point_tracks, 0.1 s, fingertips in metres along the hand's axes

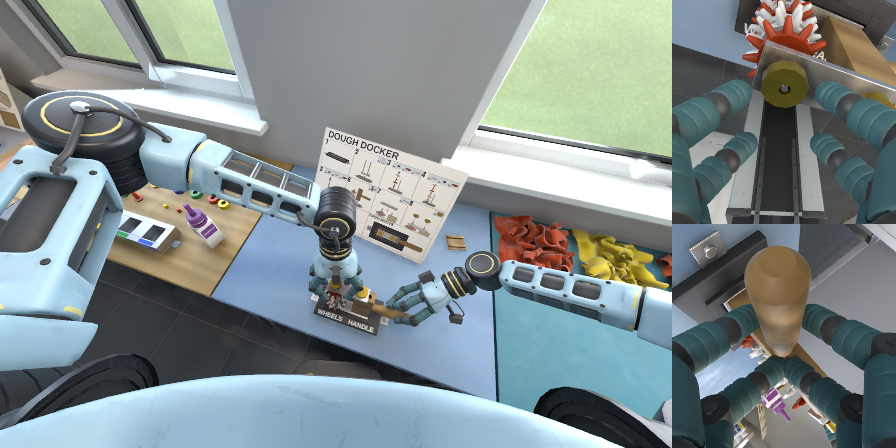R 149 213 585, -79 50 34, -26 24 -94, 19, tips 19 -20 131, 19 16 131, -19 6 130, -19 -5 131. L 0 143 527, 0 72 69, 100 -1 1, 36, tips 18 26 131, 19 -26 131, -19 -25 131, -19 26 131. Base. Camera 704, 0 -56 -83
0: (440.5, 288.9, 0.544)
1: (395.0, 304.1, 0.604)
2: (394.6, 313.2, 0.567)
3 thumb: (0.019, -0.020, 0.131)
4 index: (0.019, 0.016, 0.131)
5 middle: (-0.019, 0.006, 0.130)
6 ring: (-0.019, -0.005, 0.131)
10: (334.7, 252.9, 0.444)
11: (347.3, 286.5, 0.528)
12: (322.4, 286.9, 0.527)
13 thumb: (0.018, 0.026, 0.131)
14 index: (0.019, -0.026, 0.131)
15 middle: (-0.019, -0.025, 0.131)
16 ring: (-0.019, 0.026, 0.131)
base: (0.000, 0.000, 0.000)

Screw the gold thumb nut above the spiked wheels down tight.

0: (440.6, 289.0, 0.544)
1: (395.0, 305.9, 0.597)
2: (394.8, 311.5, 0.574)
3 thumb: (0.019, -0.008, 0.127)
4 index: (0.018, -0.004, 0.122)
5 middle: (-0.019, -0.012, 0.121)
6 ring: (-0.019, 0.013, 0.121)
10: (332.7, 253.5, 0.443)
11: (349.1, 278.7, 0.538)
12: (328.8, 292.5, 0.520)
15 middle: (-0.019, -0.026, 0.131)
16 ring: (-0.019, 0.025, 0.130)
